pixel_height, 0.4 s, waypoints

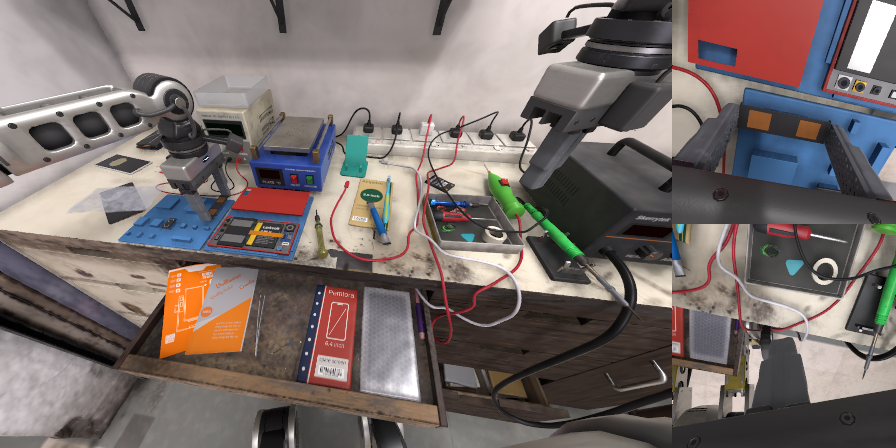R 257 162 247, 0 100 0, 95 0 31, 0. L -268 317 385, 0 100 -1, -14 -1 -99, 76. Base. Head -8 45. Camera 432, 0 71 71, 100 0 0

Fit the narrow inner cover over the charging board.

R534176271500500500501 L223202127500500500497 B500500500
